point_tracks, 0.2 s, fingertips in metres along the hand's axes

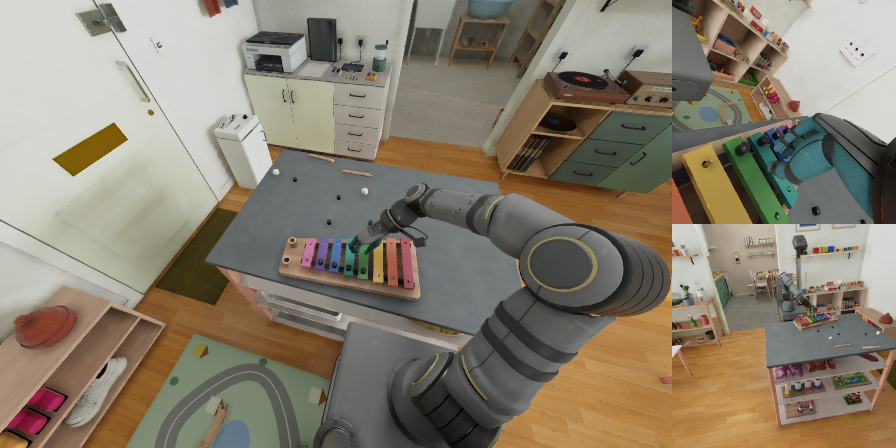R 76 81 639, -13 63 77, -97 8 -23, 14, tips 13 27 104, 18 54 106, 3 55 106. Base. Head 15 52. Camera 664, -1 -61 -79
0: (372.6, 225.3, 0.547)
1: (367.3, 250.8, 0.643)
2: (356.0, 252.1, 0.635)
3 thumb: (0.013, 0.027, 0.104)
4 index: (0.018, 0.054, 0.106)
5 middle: (0.003, 0.055, 0.106)
base: (0.000, 0.000, 0.000)
head: (0.263, 0.908)

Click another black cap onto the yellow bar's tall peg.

0: (364.5, 208.6, 0.585)
1: (362.9, 235.0, 0.682)
2: (347.8, 233.2, 0.679)
3 thumb: (0.013, 0.020, 0.105)
4 index: (0.018, 0.059, 0.106)
5 middle: (0.003, 0.059, 0.105)
head: (0.261, 0.908)
